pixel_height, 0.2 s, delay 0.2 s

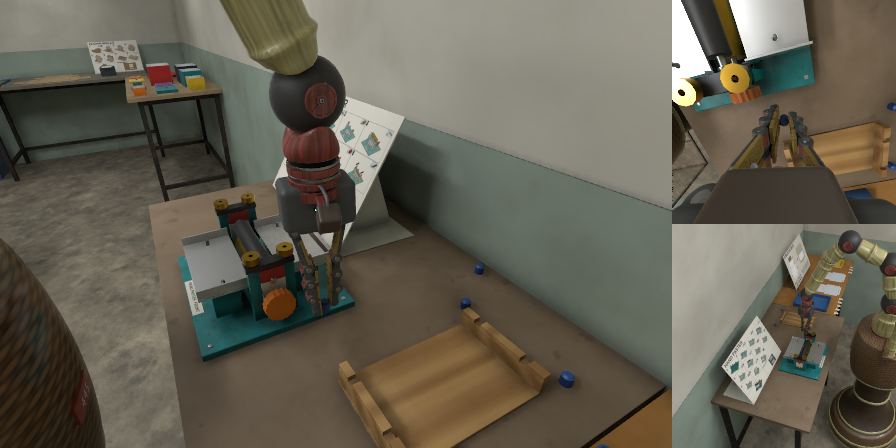R -29 353 428, 1 100 0, 96 -2 27, 14. Base. Camera 433, -2 49 87, 100 3 0

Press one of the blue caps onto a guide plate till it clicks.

R331239125500508501493 B500500500
